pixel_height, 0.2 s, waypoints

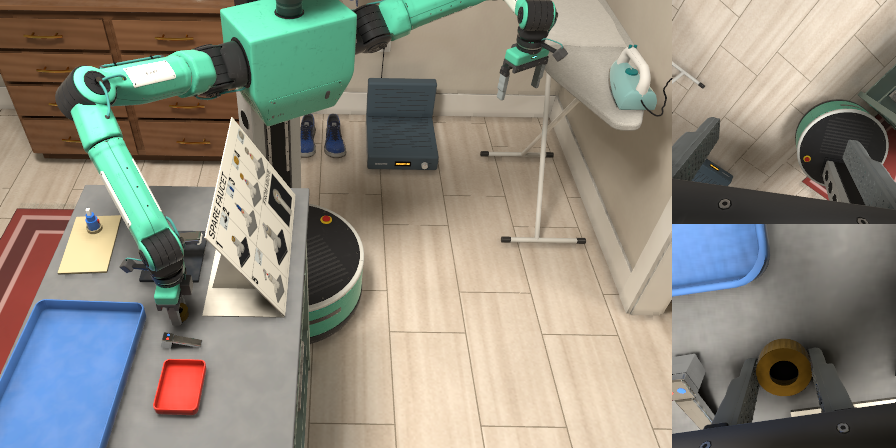R -353 1173 893, 0 100 0, -1 0 100, 43. L 499 921 1451, 0 100 0, -87 0 -50, 110. Base. Camera 1187, 1 70 71, 100 -1 0

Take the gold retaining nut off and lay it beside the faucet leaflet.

R177311013500500500513 L518088266 B500500500
